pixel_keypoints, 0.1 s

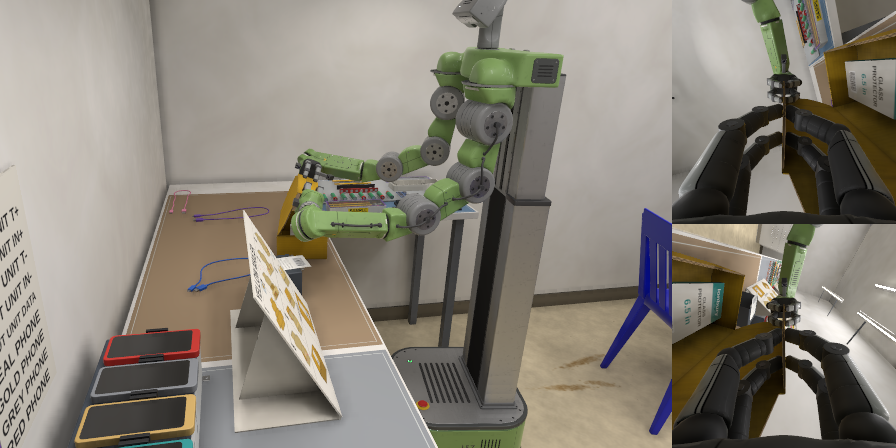R -88 -147 1699, 4 36 -93, 38 -87 -31, 0, tips 19 -6 145, 18 6 146, -18 6 146, -18 -6 146. L -79 -88 1546, -5 -35 93, -37 88 31, 0, tips 18 6 146, 18 -6 146, -18 -6 146, -18 6 146. Base. Camera 1464, 3 -93 -35

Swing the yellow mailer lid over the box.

R471416499471434499472425499t500522486i500467478m500466477r500533477 L471471498470458499472444497t500478487i501534477m501533478r501468478 B500500500
